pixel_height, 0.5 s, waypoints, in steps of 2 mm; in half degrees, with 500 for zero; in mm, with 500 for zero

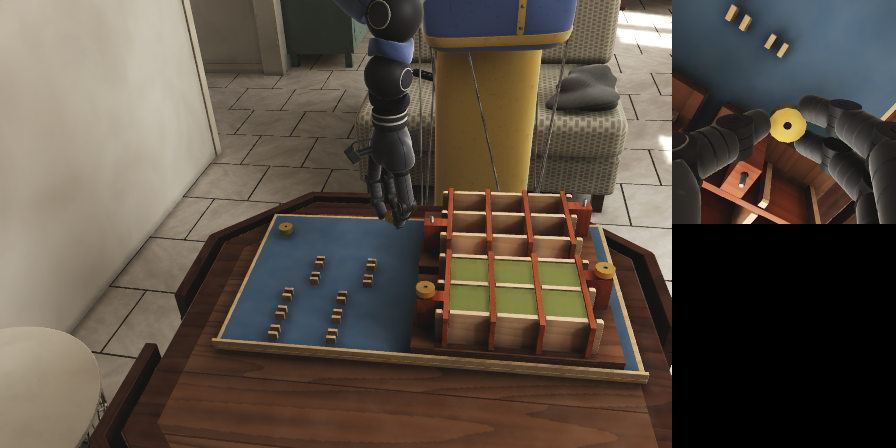R 55 625 935, 0 100 0, -35 0 94, 19, tips 0 -21 176, 15 20 178, -15 20 178. Camera 1493, -5 57 82, 100 8 0

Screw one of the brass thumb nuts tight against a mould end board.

R408197449500389500485t500504499i500496499m500498499
